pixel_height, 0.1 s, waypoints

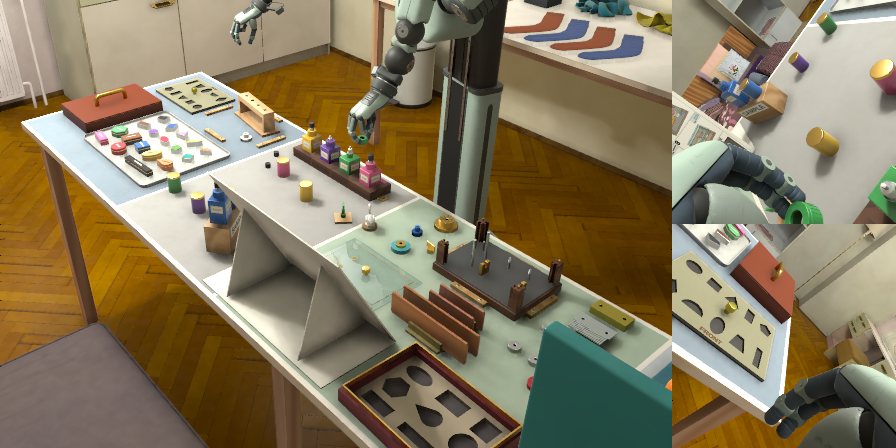R -302 826 2327, -9 100 -2, -93 -9 -34, 24, tips 12 21 105, 20 57 106, 5 58 106, -8 34 55. L 65 797 1573, 0 100 -1, 82 0 58, 17, tips 12 -23 104, 20 -52 105, 5 -53 105, -8 -35 47. Base. Camera 942, 0 56 83, 100 0 0

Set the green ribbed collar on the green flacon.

R244040116500500500499t500500500m500500500r500500500 L352135134501484500486t501490498i499505499m500506498r500499499 B500499500
